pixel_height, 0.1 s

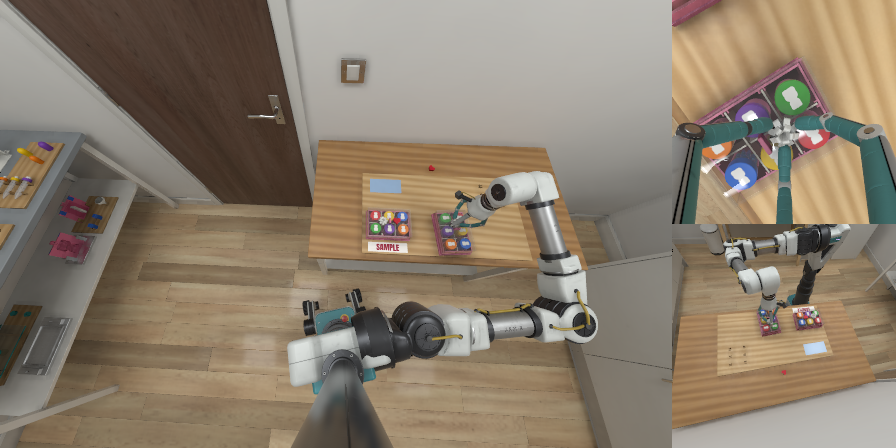R 467 821 322, 1 100 7, 86 -4 51, 29, tips 0 -21 199, 18 10 199, -18 11 199. Base. Camera 899, -1 93 36, 100 1 0

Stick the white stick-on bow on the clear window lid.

R455221076500500500486t500510497i487492496m512492496 B500500500
